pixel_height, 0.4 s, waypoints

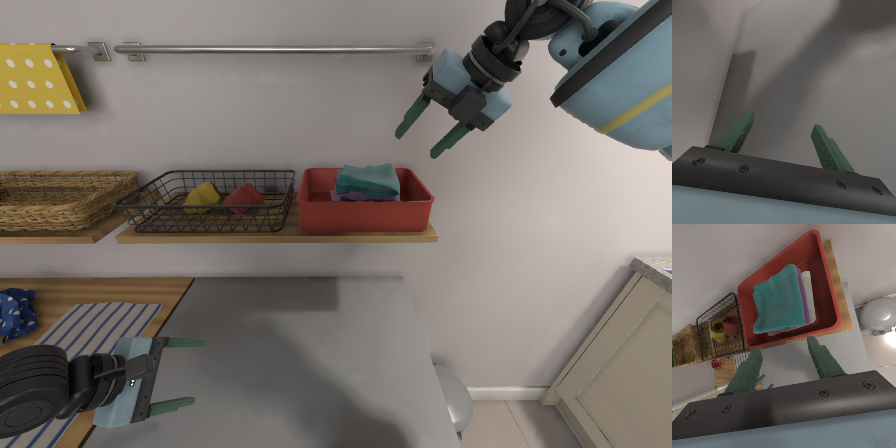R 142 96 452, -41 79 46, 89 46 0, 63. L -263 466 275, 48 71 52, 1 58 -81, 80. Base. Head 0 30. Camera 616, 0 50 87, 100 0 0

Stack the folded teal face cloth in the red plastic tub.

R425162496500500508509 L190370150499500500500 B500499500 E500503
